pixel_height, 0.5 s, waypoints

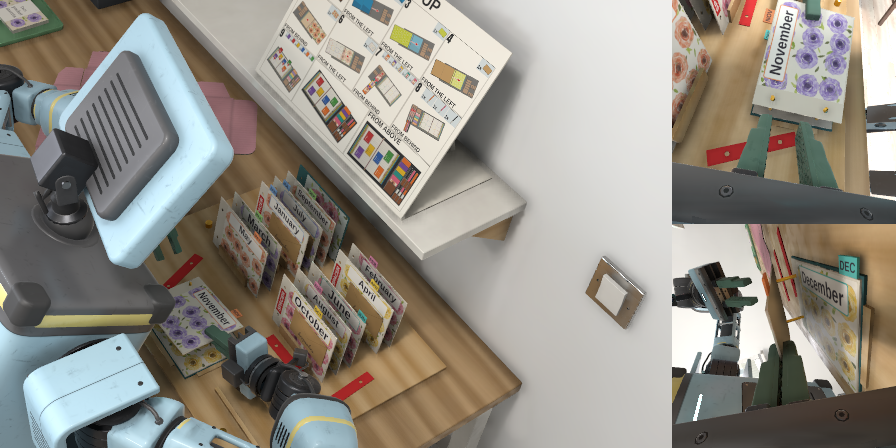R -76 1308 972, -68 20 70, 11 98 -16, 1. L -175 1287 1138, 42 68 -60, -82 1 -57, 24. Base. Camera 1380, 7 72 69, 99 -10 0

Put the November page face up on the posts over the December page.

R212334066495500496499 L166250093500500500500 B500500500
